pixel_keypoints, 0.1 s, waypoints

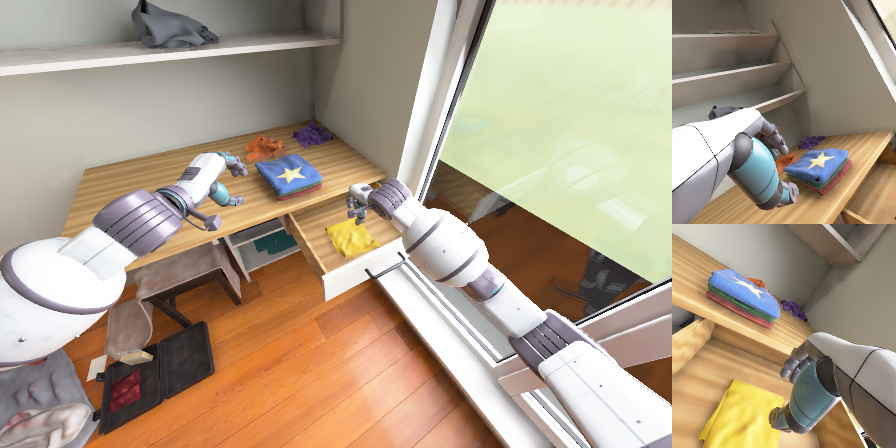R 70 -41 812, -8 51 85, -25 -84 48, 54, tips 22 21 154, 30 95 155, 6 95 154. L -253 -100 580, 17 7 98, 1 100 -8, 50, tips 21 -23 153, 30 -93 154, 6 -93 154. Base. Head 0 46. Camera 1351, 0 -69 -72

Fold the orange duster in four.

R526425470522475470516446478t500500499 L368420500402461500402421500t500501500i500500500m500500500 B500500500 E504500
